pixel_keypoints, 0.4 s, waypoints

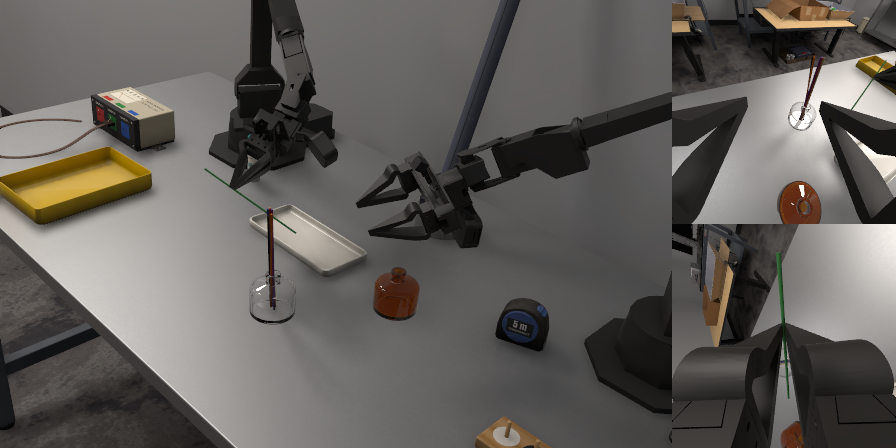R -156 -64 1272, -49 82 -28, -6 29 96, 2. L 49 -9 1103, -92 40 3, -22 -57 79, 66. Camera 729, 6 -87 -49

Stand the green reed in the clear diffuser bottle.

R457352482425426457418429450 L613435501525462500541514500
